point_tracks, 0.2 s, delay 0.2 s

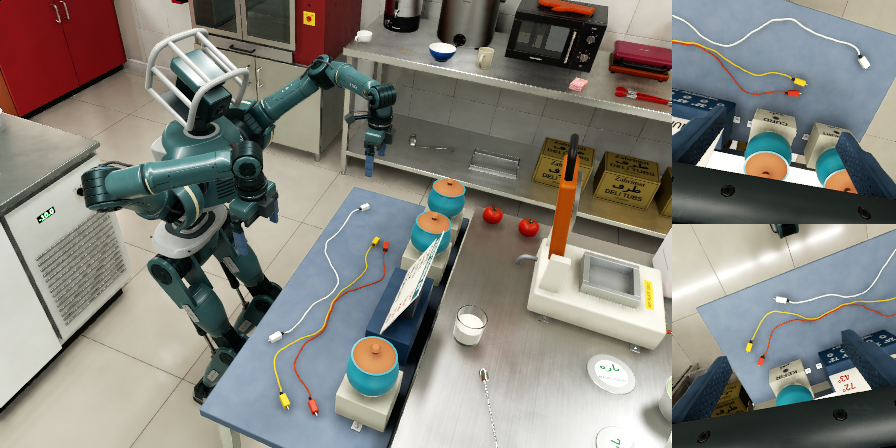R -178 21 1185, 1 73 69, 50 -60 63, 110. L 115 -181 1505, -4 77 64, 37 -59 72, 110. Base. Camera 1183, 4 -76 -64
0: (251.5, 192.2, 1.102)
1: (240.3, 250.0, 1.144)
2: (273.9, 215.5, 1.226)
10: (378.2, 124.5, 1.428)
11: (381.0, 150.2, 1.552)
12: (367.2, 172.4, 1.458)
base: (0.000, 0.000, 0.000)

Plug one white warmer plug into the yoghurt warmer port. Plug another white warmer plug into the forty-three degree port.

0: (238.9, 201.8, 1.089)
1: (229.3, 252.5, 1.160)
2: (274.8, 219.9, 1.204)
10: (378.1, 124.5, 1.428)
11: (381.0, 150.2, 1.552)
12: (367.2, 172.4, 1.458)
